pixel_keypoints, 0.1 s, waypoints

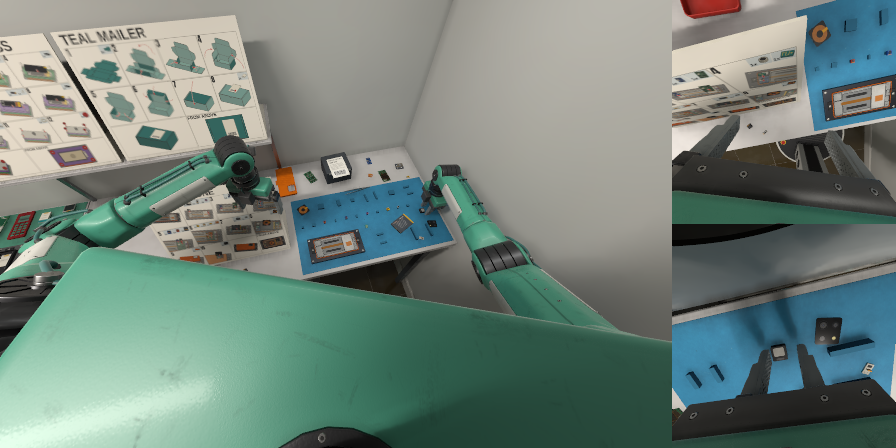R 383 -66 953, 1 49 87, 19 85 -48, 34. L -231 -52 693, 0 49 87, 99 14 -8, 110. Base. Head 9 61. Camera 829, 0 -49 -87

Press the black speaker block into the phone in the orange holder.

R596450516583469514588483515 L412436500 B500500500
